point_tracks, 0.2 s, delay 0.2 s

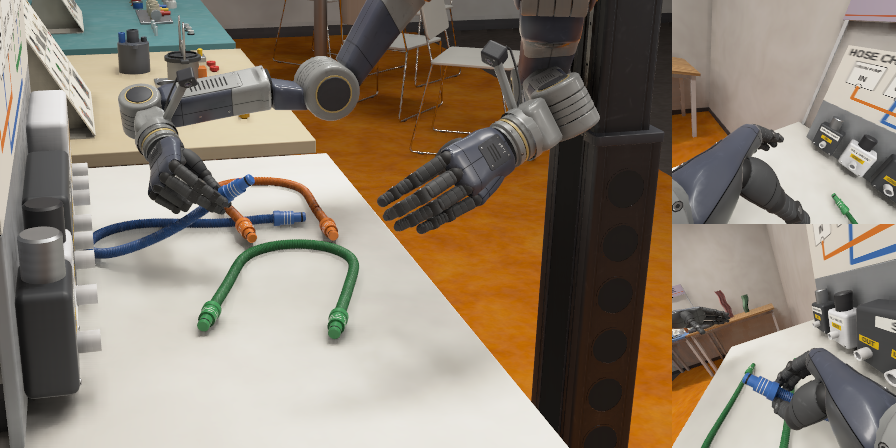R -168 -31 1542, 76 64 -9, -28 20 -94, 5, tips 16 34 123, 25 58 126, 8 49 126, -10 43 56, -22 42 51. L 76 -35 1276, -82 47 32, 25 -21 95, 96, tips 15 12 123, 21 -106 124, 4 -106 125, -13 -107 122, -28 -104 102. Base. Camera 609, 0 -94 -34
0: (155.4, 148.7, 1.553)
1: (221.2, 200.0, 1.554)
2: (214.6, 203.2, 1.531)
3: (0.016, 0.034, 0.123)
4: (0.025, 0.058, 0.126)
5: (0.008, 0.049, 0.126)
6: (-0.010, 0.043, 0.056)
7: (-0.022, 0.042, 0.051)
10: (486.2, 143.3, 1.238)
11: (407.5, 185.0, 1.331)
12: (388.9, 202.5, 1.221)
13: (0.015, 0.012, 0.123)
14: (0.021, -0.106, 0.124)
15: (0.004, -0.106, 0.125)
16: (-0.013, -0.107, 0.122)
17: (-0.028, -0.104, 0.102)
base: (0.000, 0.000, 0.000)

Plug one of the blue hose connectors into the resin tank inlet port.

0: (134.0, 136.1, 1.589)
1: (183.0, 194.2, 1.557)
2: (172.8, 195.9, 1.541)
3: (0.017, 0.052, 0.117)
4: (0.022, 0.046, 0.122)
5: (0.005, 0.037, 0.120)
6: (-0.010, 0.043, 0.055)
10: (486.3, 143.3, 1.238)
11: (407.6, 184.9, 1.331)
12: (389.0, 202.4, 1.221)
